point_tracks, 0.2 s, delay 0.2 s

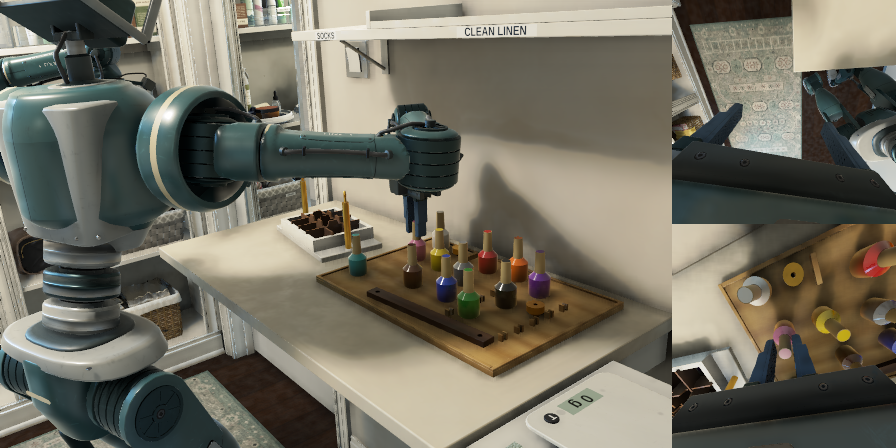R 155 8 1230, 8 95 31, 43 25 -87, 23. L -474 -163 1391, 7 95 32, 30 28 -91, 110. Base. Camera 483, -8 -95 -32
0: (412.5, 166.9, 1.192)
1: (409.1, 224.3, 1.248)
2: (421.1, 229.9, 1.211)
10: (109.0, 93.7, 1.353)
11: (119.1, 154.3, 1.332)
12: (119.4, 143.9, 1.450)
base: (0.000, 0.000, 0.000)

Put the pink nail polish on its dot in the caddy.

0: (412.5, 166.4, 1.192)
1: (412.2, 225.3, 1.238)
2: (417.8, 227.9, 1.220)
10: (109.0, 93.7, 1.353)
11: (119.1, 154.2, 1.332)
12: (119.5, 143.8, 1.450)
